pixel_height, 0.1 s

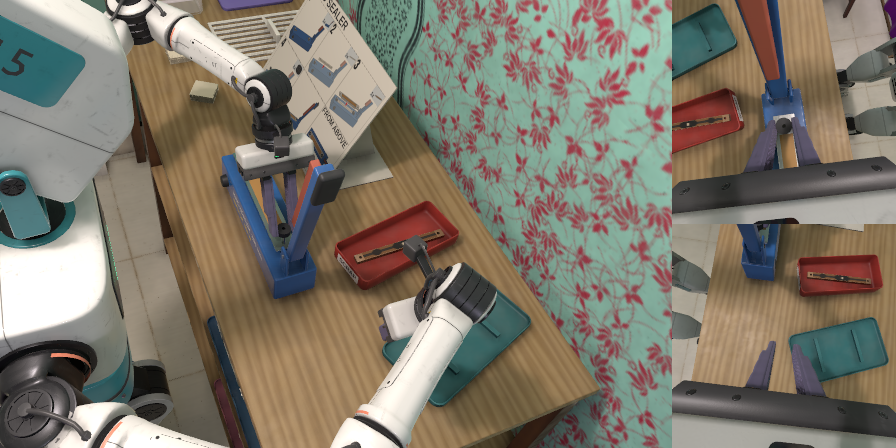R 184 864 517, -13 93 35, 93 0 36, 29. L -8 907 748, 14 93 -34, -92 0 -39, 26. Base. Camera 1028, 8 76 64, 100 -10 0

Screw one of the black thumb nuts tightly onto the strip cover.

R396327164 L283228120500500500474 B500500500
